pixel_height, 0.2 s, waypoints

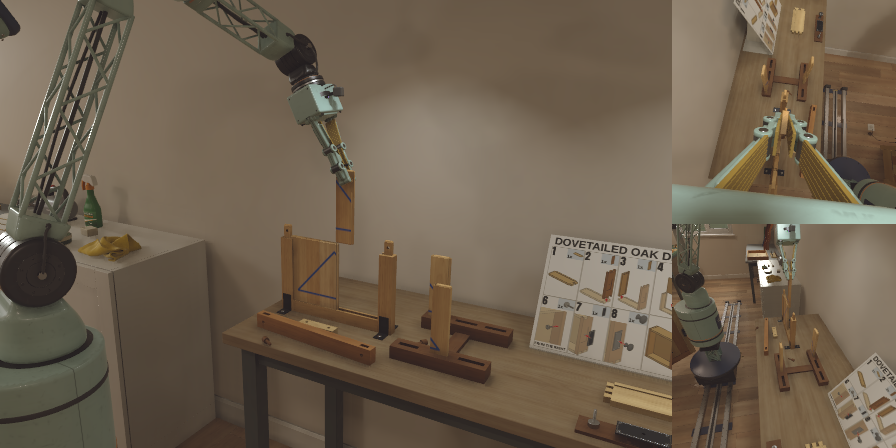R 24 256 1463, 39 89 -23, -52 0 -86, 11. Base. Camera 673, 0 26 97, 100 0 0

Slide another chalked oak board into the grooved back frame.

R344190375500500500489 B500500500
